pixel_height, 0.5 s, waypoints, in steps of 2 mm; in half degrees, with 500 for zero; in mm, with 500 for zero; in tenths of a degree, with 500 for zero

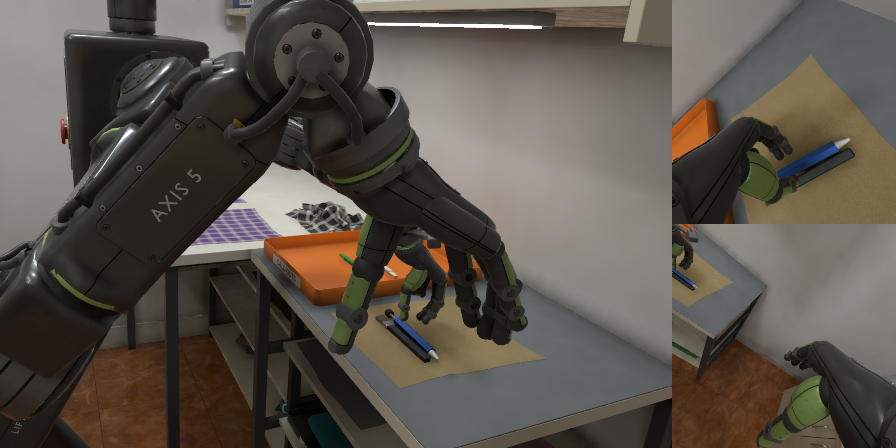R 73 199 385, 0 100 0, 91 0 41, 96, tips 15 -12 123, 21 106 124, 4 106 125, -13 107 122, -28 104 102. L 180 470 958, -20 98 -9, -87 -22 -44, 28, tips 15 -25 125, 24 -68 125, 6 -69 125, -10 -41 66, -21 -39 59. Base. Camera 1318, 2 30 95, 100 -7 0

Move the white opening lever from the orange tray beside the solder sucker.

R413326560500500500500 L414310427500500499501t500500500i500500500m500500500r500500500l500500500 B500500500
